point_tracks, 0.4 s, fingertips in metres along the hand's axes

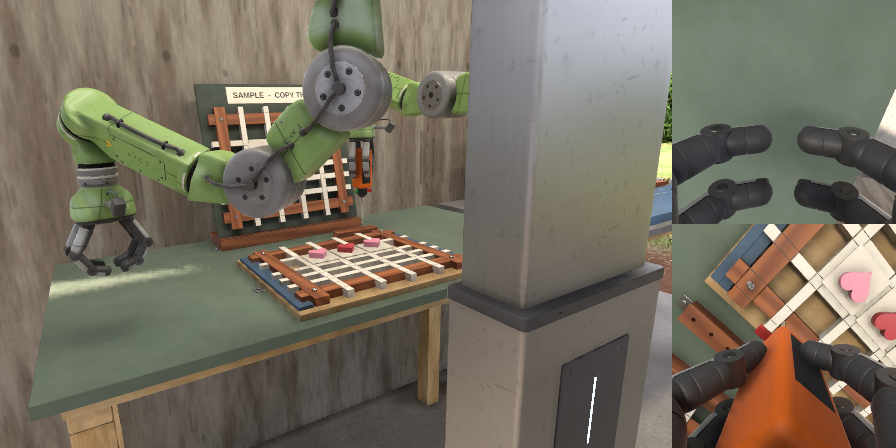R 72 -142 1218, 2 97 24, -23 23 -94, 19, tips 19 -18 145, 18 18 145, -18 17 145, -18 -18 145. L -379 81 745, 3 97 24, -74 18 -65, 14, tips 19 15 131, 18 -15 131, -18 -15 131, -18 15 130. Base. Camera 1210, -3 -97 -24
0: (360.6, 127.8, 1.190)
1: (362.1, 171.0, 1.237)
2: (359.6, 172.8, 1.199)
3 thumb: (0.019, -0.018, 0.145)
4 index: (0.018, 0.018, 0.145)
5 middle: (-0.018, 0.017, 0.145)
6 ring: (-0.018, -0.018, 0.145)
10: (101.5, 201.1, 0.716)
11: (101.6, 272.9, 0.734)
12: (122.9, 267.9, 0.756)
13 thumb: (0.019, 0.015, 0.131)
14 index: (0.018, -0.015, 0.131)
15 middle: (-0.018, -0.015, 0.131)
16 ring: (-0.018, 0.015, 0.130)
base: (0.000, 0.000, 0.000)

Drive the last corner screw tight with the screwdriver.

0: (380.1, 131.3, 1.222)
1: (380.5, 173.6, 1.262)
2: (379.3, 174.7, 1.239)
3 thumb: (0.018, 0.004, 0.135)
4 index: (0.020, -0.015, 0.127)
5 middle: (-0.016, -0.015, 0.128)
6 ring: (-0.016, 0.016, 0.126)
10: (101.7, 201.0, 0.716)
11: (101.6, 272.8, 0.734)
12: (123.2, 267.8, 0.756)
15 middle: (-0.018, -0.015, 0.130)
